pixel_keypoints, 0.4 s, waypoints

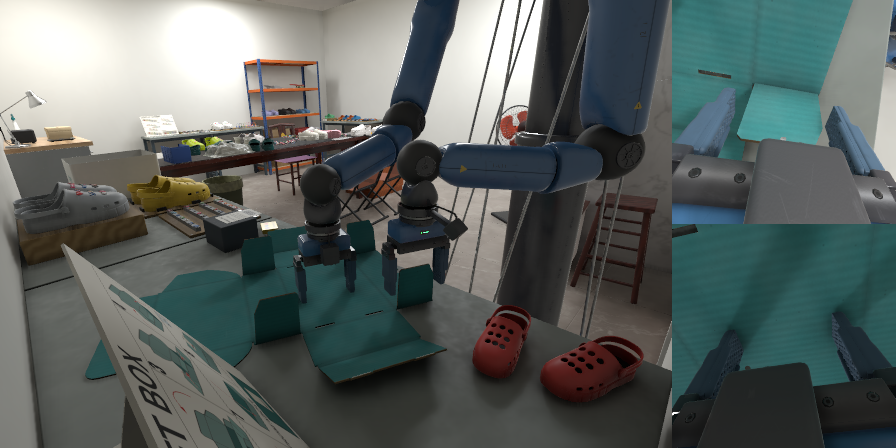R -19 136 714, 4 94 34, -94 15 -30, 93. L 149 108 652, 4 94 34, 94 -15 29, 94. Base. Camera 387, -4 -94 -34

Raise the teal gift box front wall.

R488525509514595507467611509 L574488479598570482544589480 B500500500
